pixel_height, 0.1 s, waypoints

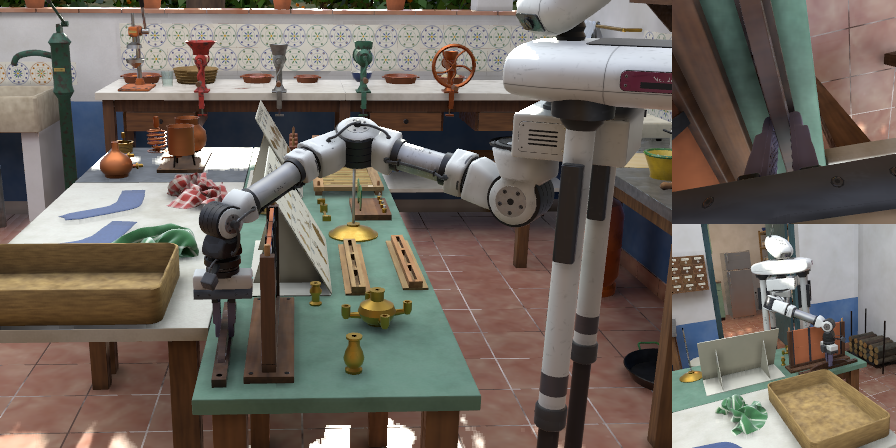R -212 659 1521, 0 100 1, -100 0 -7, 13. Base. Camera 690, 0 28 96, 100 -1 0

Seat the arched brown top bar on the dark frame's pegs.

R224313065500500501487 B500500500
